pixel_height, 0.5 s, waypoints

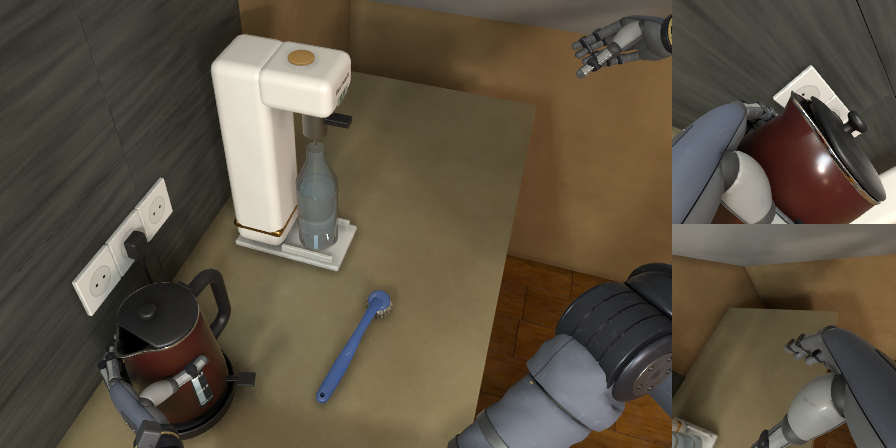R 399 507 872, -76 64 10, 27 17 95, 96, tips 15 -12 123, 21 106 124, 4 106 125, -13 107 122, -28 104 102. L -271 780 500, 23 5 97, 97 0 -23, 96, tips 15 25 115, 21 -112 120, 4 -114 120, -13 -113 118, -28 -107 100. Camera 932, 0 71 70, 100 0 0

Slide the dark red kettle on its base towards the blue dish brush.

R581058425 L157350152500500500500t500488506i500510505m500508504r500503501l500502502
